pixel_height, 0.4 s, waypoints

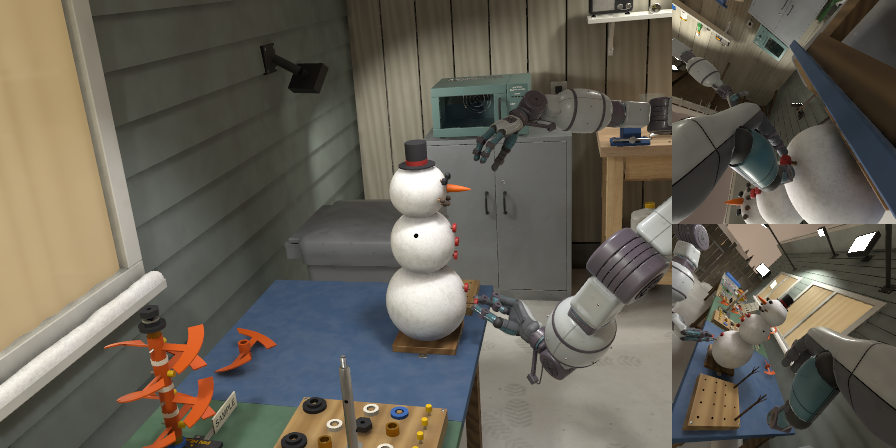R 423 558 2143, -53 83 -17, -55 -49 -67, 78, tips 21 9 153, 30 107 154, 6 107 154. L 297 829 1697, -89 -38 23, -32 18 -93, 7, tips 22 -38 153, 23 -78 155, 9 -55 82. Base. Camera 914, -3 32 95, 99 10 0

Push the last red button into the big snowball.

R488160356500500500499t500500500m500499500 L473303085500500500493t500495499i501505499m500500500 B500500500
